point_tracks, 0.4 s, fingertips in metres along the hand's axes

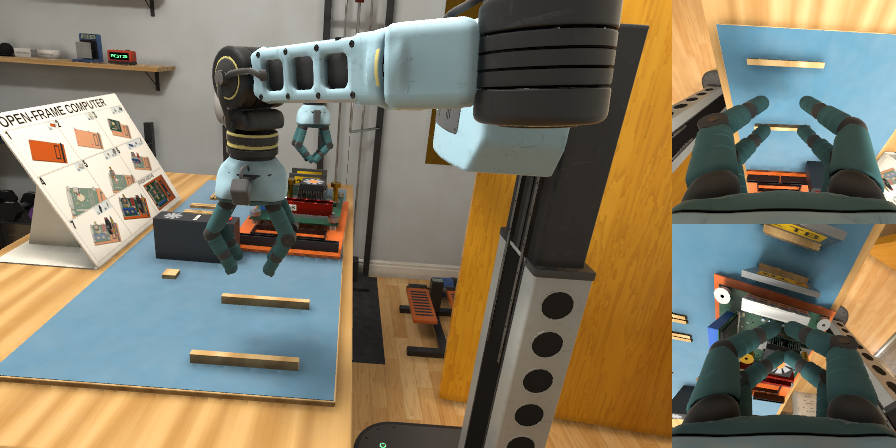R -61 -169 1189, -4 96 28, 97 -2 23, 3, tips 18 -11 128, 19 8 127, -19 6 127, -19 -6 127. L -106 44 593, -6 93 36, -100 -6 -2, 31, tips 19 24 131, 19 -23 131, -19 -24 131, -19 24 131. Base. Camera 396, 6 -93 -35
0: (312.8, 109.1, 1.155)
1: (306.9, 157.1, 1.187)
2: (315.8, 157.1, 1.192)
3 thumb: (0.018, -0.011, 0.128)
4 index: (0.019, 0.008, 0.127)
5 middle: (-0.019, 0.006, 0.127)
6 ring: (-0.019, -0.006, 0.127)
10: (251.8, 165.5, 0.551)
11: (232.0, 255.8, 0.593)
12: (271.7, 258.1, 0.594)
13 thumb: (0.019, 0.024, 0.131)
14 index: (0.019, -0.023, 0.131)
15 middle: (-0.019, -0.024, 0.131)
16 ring: (-0.019, 0.024, 0.131)
base: (0.000, 0.000, 0.000)

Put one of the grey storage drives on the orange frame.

0: (313.5, 107.9, 1.187)
1: (304.0, 153.4, 1.231)
2: (317.4, 155.4, 1.218)
3 thumb: (0.018, -0.018, 0.131)
4 index: (0.019, 0.018, 0.132)
5 middle: (-0.019, 0.017, 0.131)
6 ring: (-0.019, -0.017, 0.131)
10: (251.8, 165.5, 0.551)
11: (231.9, 255.9, 0.593)
12: (271.8, 258.2, 0.594)
13 thumb: (0.019, 0.023, 0.131)
